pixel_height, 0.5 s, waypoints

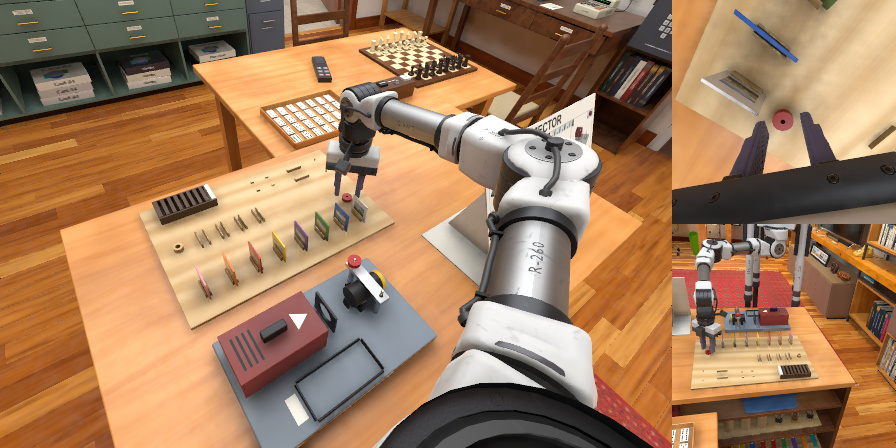R 75 538 587, 0 100 -1, -100 0 9, 37. Base. Camera 578, 7 75 66, 100 -9 0

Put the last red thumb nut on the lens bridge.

R346195023500500500500 B500499500
